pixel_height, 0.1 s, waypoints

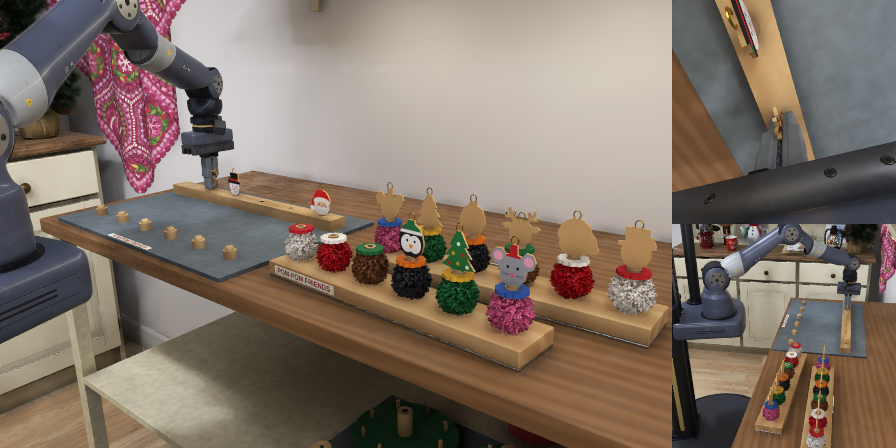R -296 302 1351, -1 100 -1, -67 -1 -74, 2. Base. Camera 348, -1 29 96, 100 3 0

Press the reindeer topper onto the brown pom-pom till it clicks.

R209165086500500499498 B500500500
